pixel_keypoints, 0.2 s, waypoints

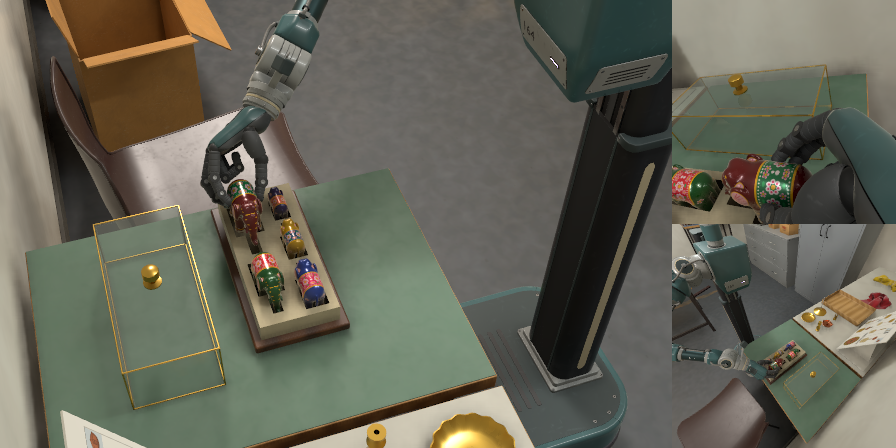R -142 -43 1374, 20 98 -5, -96 19 -21, 33, tips 15 24 124, 24 71 125, 6 72 125, -10 43 56, -22 42 51. Base. Camera 1079, 0 -67 -74

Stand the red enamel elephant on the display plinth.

R391346503418457501394463504t502515497i499494499m500492498r500500500l500500500 B500500500
